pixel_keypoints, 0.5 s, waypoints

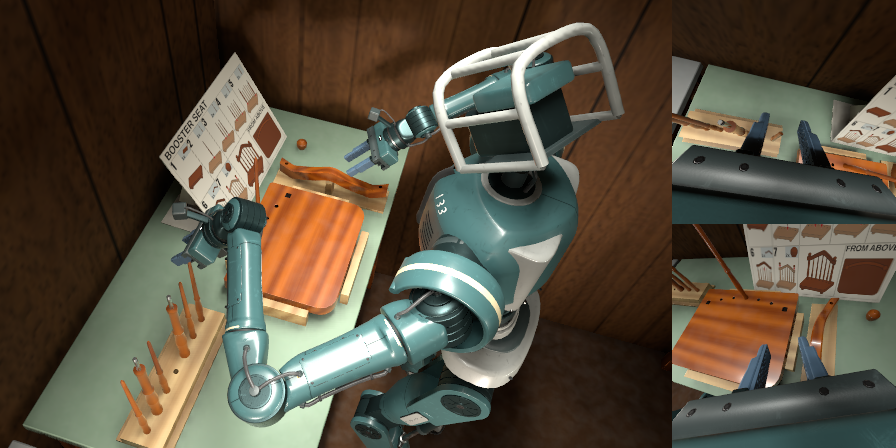R 38 -150 1540, -78 44 44, -10 -79 61, 40. L -296 51 1195, -67 30 69, 28 -75 60, 40. Base. Camera 1302, 7 -61 -79

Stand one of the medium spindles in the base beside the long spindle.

L384535536357545530346573536 B500500500
